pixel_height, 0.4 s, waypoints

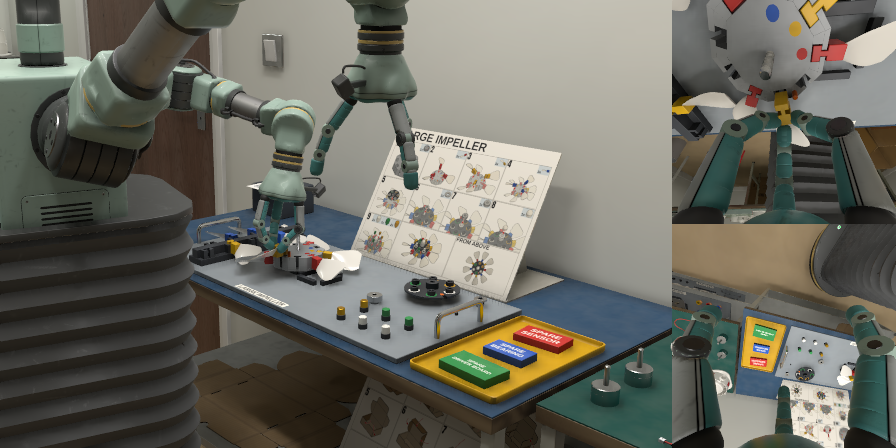R 57 242 1143, 0 100 0, -45 0 89, 142, tips 0 -82 147, 71 41 147, -71 41 147. L -120 504 1646, -17 97 -15, 92 10 -38, 7, tips 0 16 146, 9 -6 145, -7 -3 143. Base. Camera 584, 0 27 96, 100 0 0

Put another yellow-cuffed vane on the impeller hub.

R378166342500500500500 L272247073499500499493t501481490i488518487m499504501 B500500500
